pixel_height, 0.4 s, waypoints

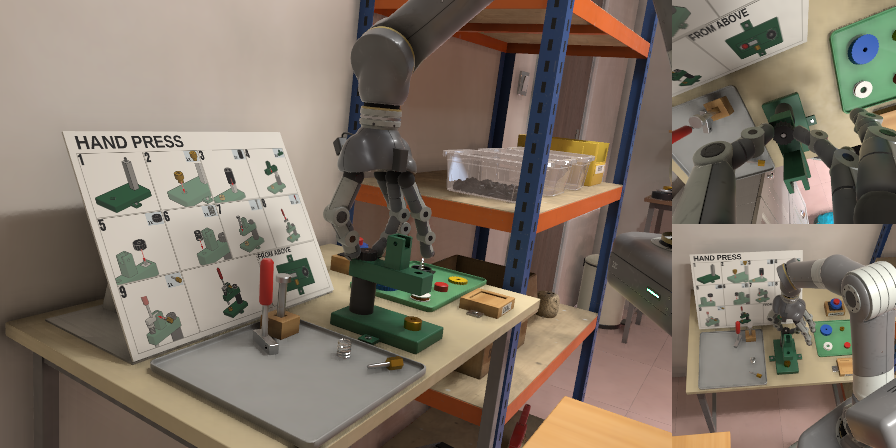R 67 217 895, 0 100 0, 85 0 53, 24, tips 0 -25 175, 30 95 176, 0 22 177, -30 95 176. Camera 343, 2 21 98, 100 -9 0

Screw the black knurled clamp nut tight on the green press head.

R367244125499501500504t500497500i500499500m500503500r500500500
